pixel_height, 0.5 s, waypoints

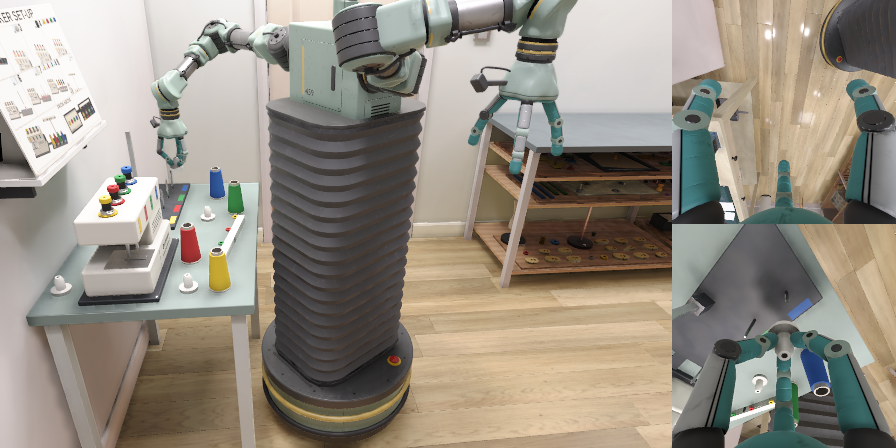R -524 572 1534, 0 100 0, 89 0 46, 16, tips 0 -16 146, 14 8 147, -14 7 146. L 318 255 790, 0 100 0, -67 0 74, 142, tips 0 82 147, 71 -41 147, -71 -41 147. Base. Camera 698, 2 46 89, 100 -3 0

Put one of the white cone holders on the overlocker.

R168159121500520501485t500510495i487490492m513493493 L514149443 B500500500
